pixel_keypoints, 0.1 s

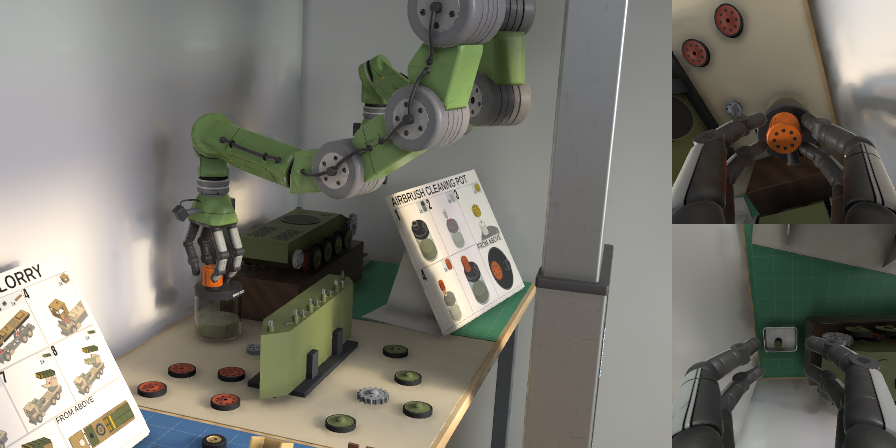R 87 -105 2201, -4 97 24, -36 21 -91, 50, tips 18 -33 147, 18 33 147, -18 33 146, -18 -33 147. L -234 87 1740, -4 97 23, -73 -19 66, 38, tips 19 26 147, 18 -27 146, -18 -27 147, -18 27 146. Base. Camera 639, 4 -97 -24

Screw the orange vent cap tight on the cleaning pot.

R537359500540430502529438499t500500500i500500500m500500500r500500500 L377476500361565493392570507t499500500i500500500m500500500r500501500 B500500500
